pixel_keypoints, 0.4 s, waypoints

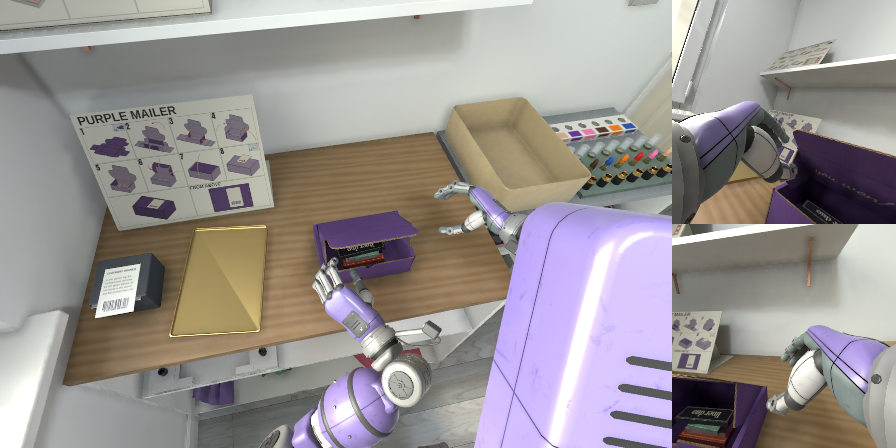R 235 -26 729, -67 17 72, -5 -98 19, 62, tips 15 9 125, 21 85 126, 4 86 126, -12 86 122. L 15 91 652, -13 -54 84, 81 43 40, 35, tips 15 -22 124, 21 -72 125, 4 -72 126, -12 -73 121. Base. Camera 1548, 0 -57 -82

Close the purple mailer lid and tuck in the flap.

R654432521613492528595440511i500500500m500500500r500501500 L538644479527582486508559466t500500500i500500500m500500500r500500500 B500500500
